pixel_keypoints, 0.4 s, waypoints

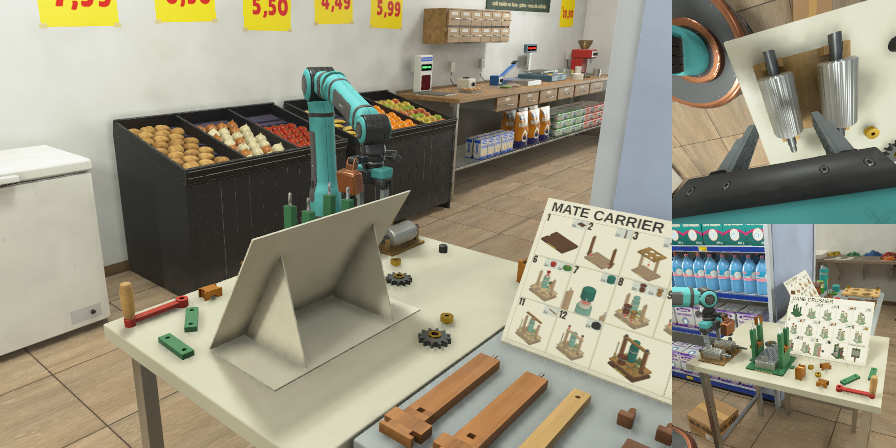R 103 -50 1677, 0 95 32, 73 22 -65, 74. Base. Camera 1401, 0 -95 -31

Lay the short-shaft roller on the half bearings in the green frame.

R534442511521497511546507511 B500500500
